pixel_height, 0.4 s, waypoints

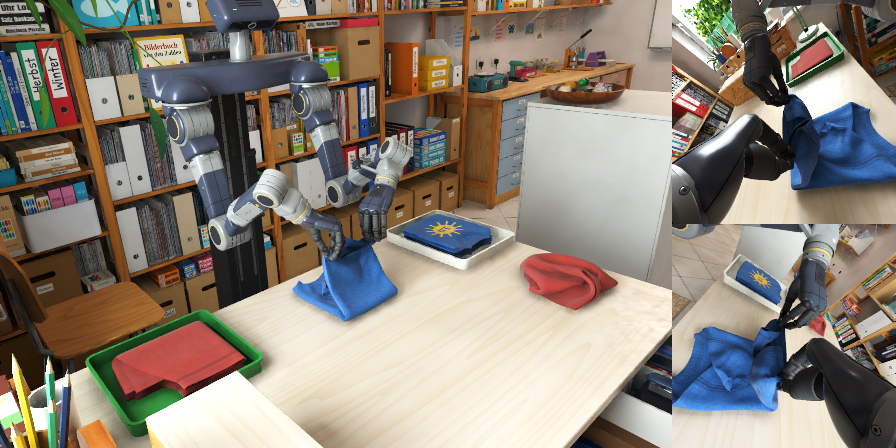R -48 556 1156, 8 100 3, 92 -8 39, 0, tips 12 44 125, 18 54 125, 4 55 127, -13 47 122, -27 49 109. L 61 556 1249, -5 100 -7, 51 9 86, 0, tips 14 -38 125, 22 -50 126, 6 -50 127, -13 -47 122, -28 -49 109. Base. Camera 717, -2 38 92, 100 5 0

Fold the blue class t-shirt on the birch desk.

R326251162500500500501t507534483i502483493m501487494r500501499l500501500 L368235162500500500500t505463482i496520490m499513493r500500500l500500500 B499500500
